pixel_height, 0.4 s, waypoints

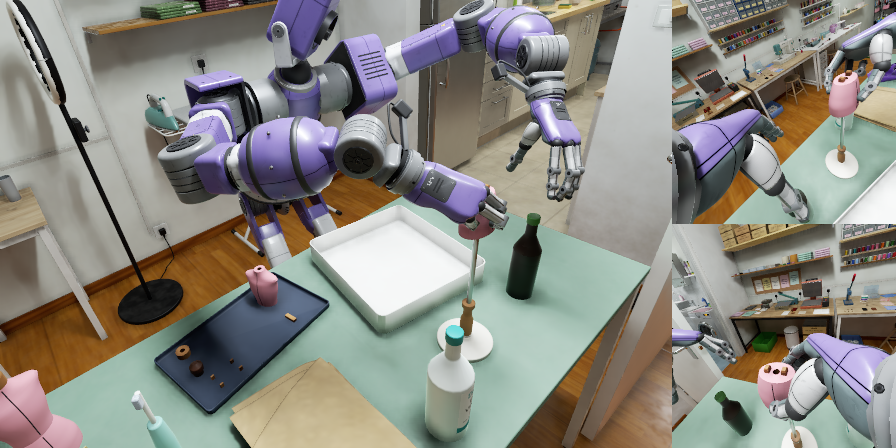R 191 356 550, 50 73 46, 68 0 -73, 42, tips 14 18 124, 23 74 125, 6 76 125, -10 43 56. L 323 372 668, -25 97 -7, -29 0 96, 96, tips 15 12 123, 21 -106 124, 4 -106 125, -13 -107 122. Base. Camera 661, -5 55 84, 100 9 0

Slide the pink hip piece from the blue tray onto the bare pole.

R471266192500500500485t501511498i499495499m500495499r500500500 L531178290 B500500500
